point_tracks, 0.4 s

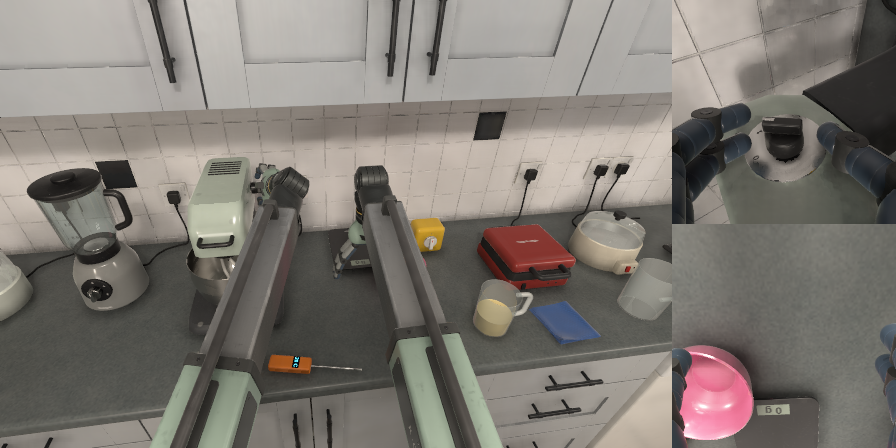R 74 110 864, 0 82 57, -99 7 -11, 126, tips 0 -75 146, 12 74 147, -12 74 147. L -203 -98 942, -45 -7 89, -8 100 4, 46, tips 0 32 145, 12 -31 146, -12 -31 147. Camera 747, 0 -82 -57
0: (367.0, 228.0, 0.796)
1: (392.9, 264.6, 0.872)
2: (335.5, 269.8, 0.856)
3: (0.000, -0.075, 0.146)
4: (0.012, 0.074, 0.147)
5: (-0.012, 0.074, 0.147)
10: (273.2, 185.9, 0.835)
11: (259.7, 199.0, 0.943)
12: (261.3, 174.9, 0.940)
13: (0.000, 0.032, 0.145)
14: (0.012, -0.031, 0.146)
15: (-0.012, -0.031, 0.147)

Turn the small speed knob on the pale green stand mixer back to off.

10: (269.7, 186.4, 0.848)
11: (256.8, 199.1, 0.957)
12: (258.4, 175.2, 0.954)
14: (0.012, -0.031, 0.147)
